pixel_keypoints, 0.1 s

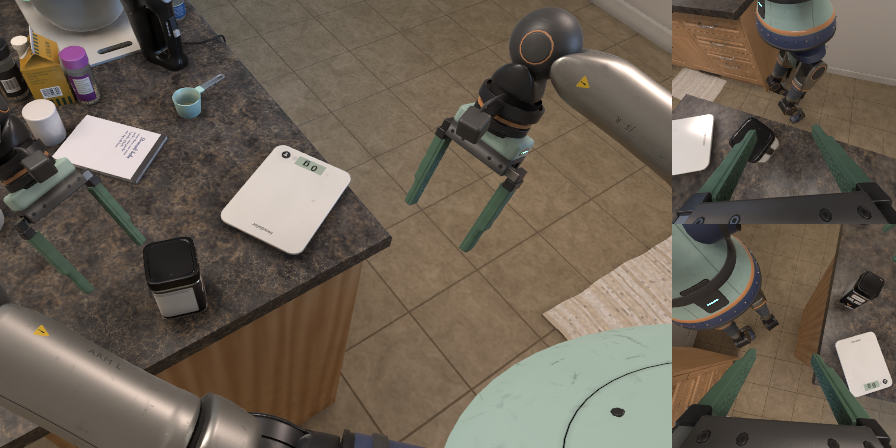R 129 -8 669, -33 74 59, -66 -63 41, 80. L -297 47 721, 49 75 45, -54 66 -52, 80. Camera 822, 7 -59 -81

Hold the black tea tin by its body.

R643367519613525509563442516 L191473528248602522290516527
